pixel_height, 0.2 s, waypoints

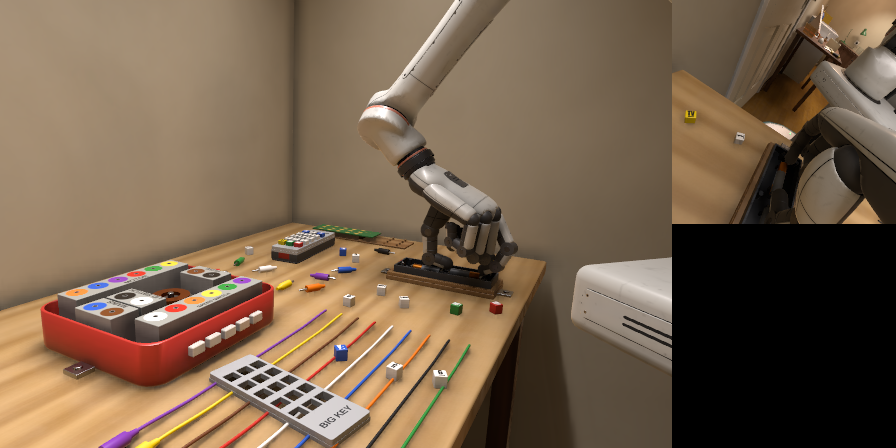R 228 258 812, 6 100 2, 87 -4 -49, 24, tips 23 35 155, 24 99 157, 9 63 94, -14 59 84, -30 57 76. Base. Camera 281, 1 21 98, 100 -3 0

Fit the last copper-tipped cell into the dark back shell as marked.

R463273023497500495485t501511496i502489496m500500499r500500500l501500501 B500500500
